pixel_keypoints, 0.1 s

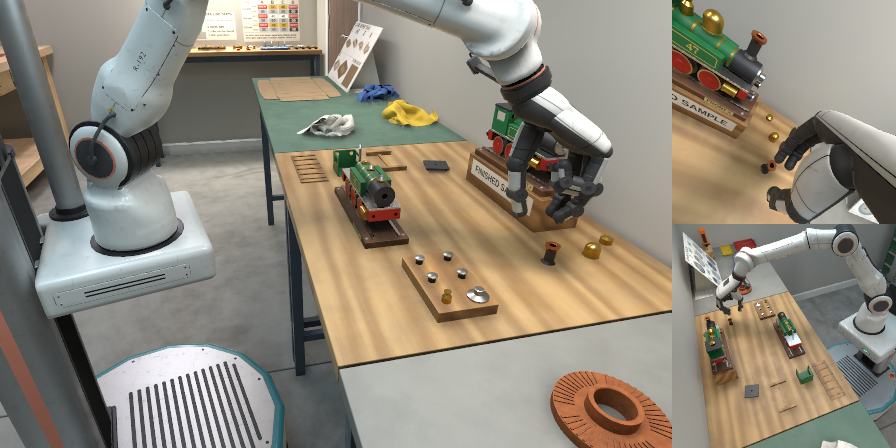R 329 -27 690, -7 91 41, 100 5 6, 38, tips 21 37 176, 33 97 178, 9 97 178, -14 57 94, -30 56 84. Base. Camera 1260, 1 -88 -48

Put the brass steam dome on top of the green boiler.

R749374514708479520746482516t500499500i500500500m500500500r500500500l500500500 B500500500
